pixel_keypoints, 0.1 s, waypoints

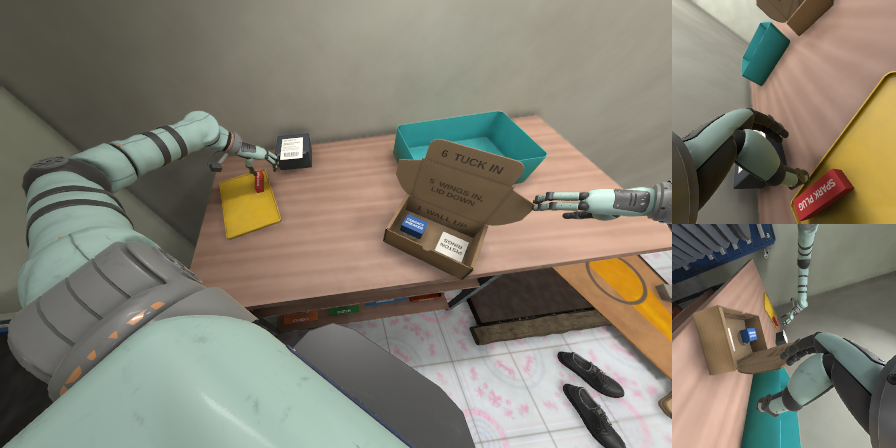R 442 -28 453, -14 7 99, -96 -27 -12, 60, tips 13 3 104, 18 75 106, 4 76 105. L -230 -173 725, 4 43 90, -96 26 -8, 51, tips 13 -7 105, 18 -71 105, 4 -71 105. Base. Head 33 50. Camera 1365, -6 -57 -82

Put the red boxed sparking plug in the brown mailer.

R803463500734487500698469500t500500500i500501500m500500500 L404379533408423528431415529t500500500i500500500m500500500 B500500500 E500500
